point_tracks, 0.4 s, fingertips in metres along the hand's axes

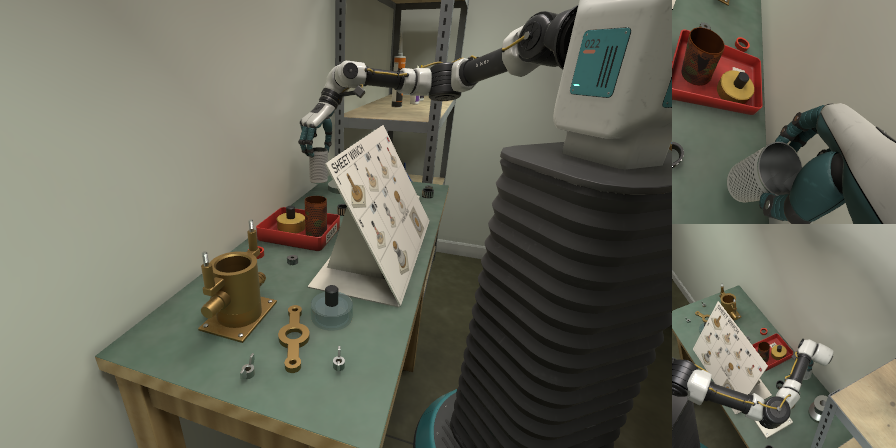R -55 -222 1117, 0 91 42, -73 29 -62, 48, tips 15 14 124, 24 78 125, 6 77 125, -9 40 59, -21 40 53. Base. Camera 434, 1 -91 -41
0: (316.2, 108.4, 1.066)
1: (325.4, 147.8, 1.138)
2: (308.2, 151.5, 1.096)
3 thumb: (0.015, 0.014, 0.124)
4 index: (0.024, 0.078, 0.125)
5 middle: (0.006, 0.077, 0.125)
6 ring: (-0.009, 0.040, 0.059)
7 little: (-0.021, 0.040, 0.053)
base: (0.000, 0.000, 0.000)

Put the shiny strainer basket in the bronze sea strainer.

0: (310.7, 77.4, 0.972)
1: (320.6, 123.4, 1.032)
2: (302.6, 124.7, 1.012)
3 thumb: (0.016, 0.032, 0.122)
4 index: (0.023, 0.068, 0.124)
5 middle: (0.006, 0.068, 0.123)
6 ring: (-0.010, 0.042, 0.057)
7 little: (-0.021, 0.041, 0.052)
